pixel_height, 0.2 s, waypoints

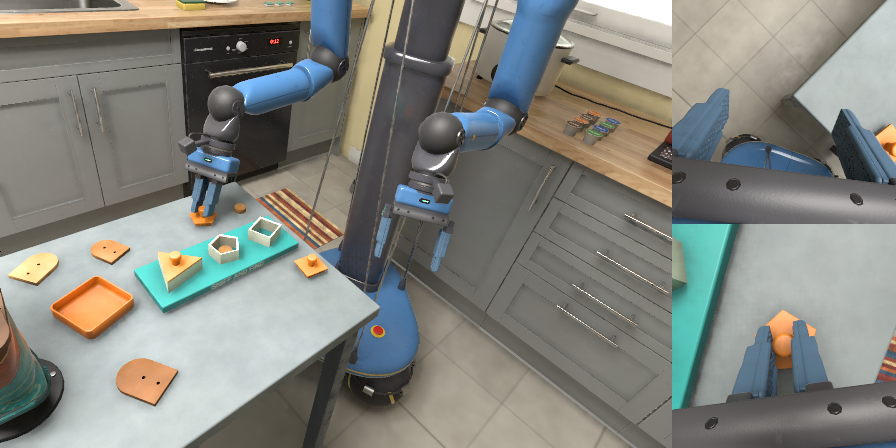R -194 577 730, -14 90 -42, -95 0 32, 18. L 212 496 565, -9 89 -45, -98 0 19, 94. Camera 610, 10 61 78, 99 -16 0

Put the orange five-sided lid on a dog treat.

R202203046500500500492 L406256114
